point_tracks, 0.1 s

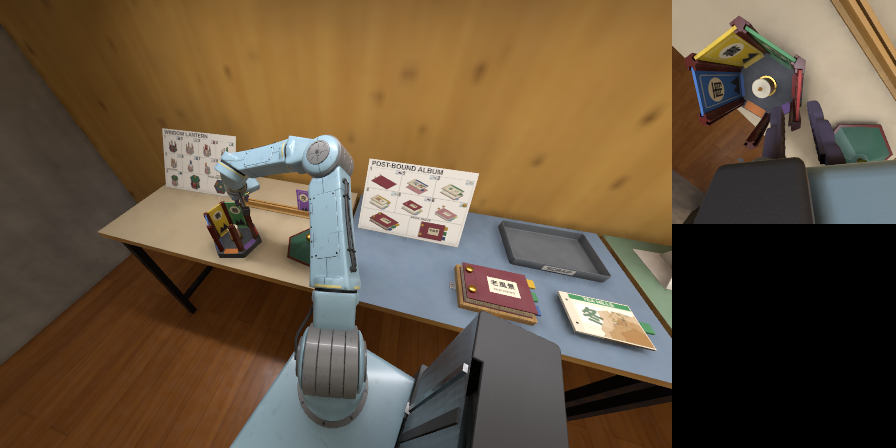R -359 -80 856, -27 45 85, 73 -48 49, 24. Camera 738, 0 -72 -69
0: (234.6, 181.8, 0.754)
1: (232.1, 204.0, 0.845)
2: (243.2, 198.7, 0.867)

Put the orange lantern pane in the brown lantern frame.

0: (252.1, 177.6, 0.773)
1: (247.0, 200.7, 0.860)
2: (257.0, 195.3, 0.884)
